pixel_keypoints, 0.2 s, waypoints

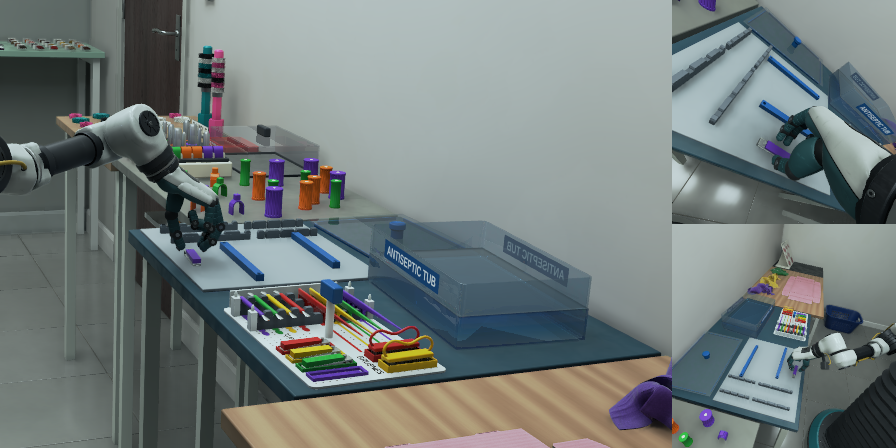R -245 31 1906, -6 97 24, 94 -2 34, 22, tips 15 28 124, 23 66 125, 7 66 126, -10 41 66, -21 39 59. Base. Camera 542, 6 -97 -24

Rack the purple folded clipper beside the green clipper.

R359430501345533502366532501t500500500i500500500m500500500r500499499l500500500 B500500500
